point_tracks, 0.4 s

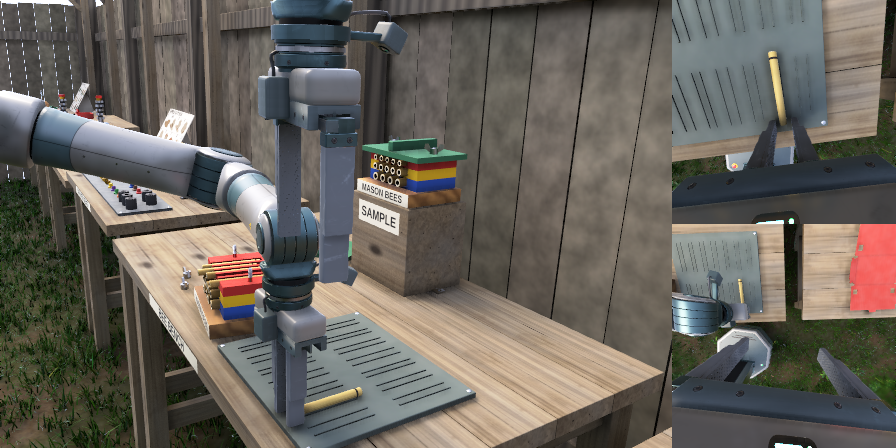R -27 19 562, -2 96 28, 35 27 -90, 128. L -67 264 821, -2 96 28, 51 25 -82, 28. Base. Camera 495, 2 -96 -28
0: (309.0, 118.6, 0.529)
1: (286.9, 222.8, 0.629)
2: (334.4, 268.6, 0.496)
10: (287.8, 331.6, 0.788)
11: (295.7, 417.0, 0.801)
12: (280.8, 399.9, 0.840)
base: (0.000, 0.000, 0.000)

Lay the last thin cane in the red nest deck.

0: (308.9, 118.5, 0.529)
1: (286.8, 222.7, 0.629)
2: (334.3, 268.5, 0.496)
10: (287.6, 331.5, 0.788)
11: (292.6, 413.3, 0.809)
12: (284.0, 403.5, 0.832)
